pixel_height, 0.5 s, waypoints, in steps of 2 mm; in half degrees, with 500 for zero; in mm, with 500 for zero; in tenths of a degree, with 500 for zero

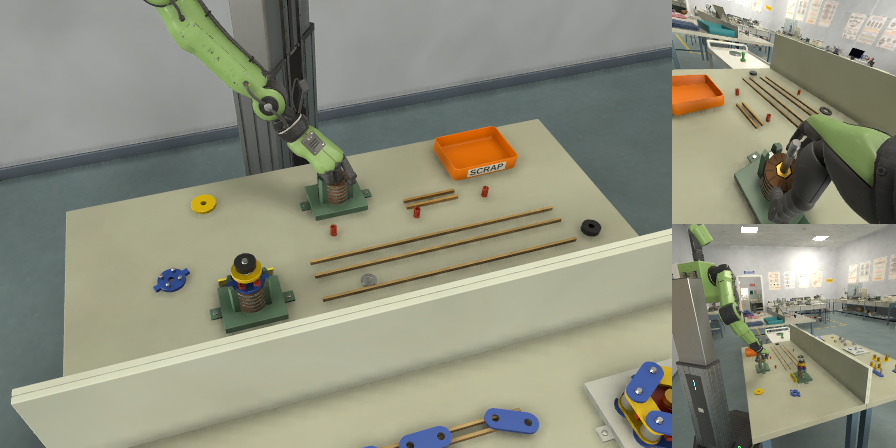R -11 876 984, 21 95 23, 73 1 -69, 37, tips 15 11 114, 15 83 116, 6 44 68, -10 40 60. Base. Camera 1749, -1 72 69, 100 1 0

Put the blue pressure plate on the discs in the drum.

R333150472501464500501t500499500i500500500m500500506r500500506 B500500500
